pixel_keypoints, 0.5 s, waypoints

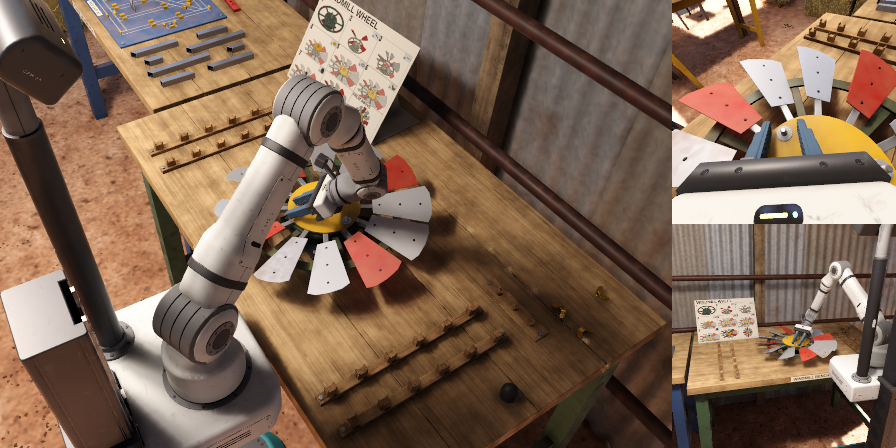R -96 -40 1556, -77 25 59, 29 -69 66, 36. Base. Camera 1202, 2 -68 -73

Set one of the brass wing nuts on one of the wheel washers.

R513439465473481470482448475 B500500500
